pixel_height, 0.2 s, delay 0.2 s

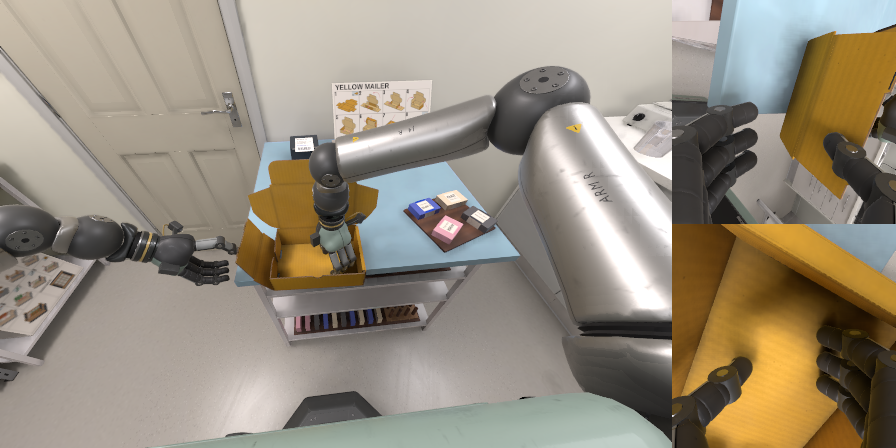R -8 530 364, 1 100 0, 59 -1 -81, 52, tips 0 -35 145, 23 34 147, 0 35 146, -23 34 146. L -261 467 309, 68 69 24, 64 -72 25, 54, tips 0 42 146, 23 -29 147, 0 -30 147, -23 -30 147. Base. Head -6 47. Camera 550, 0 73 68, 100 0 0

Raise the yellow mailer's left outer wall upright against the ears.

R332260009500500500502t500498501i500499500m500499500r500501502 L239251097526518506492t500491499i500500500m500500500r500500500 B500500500
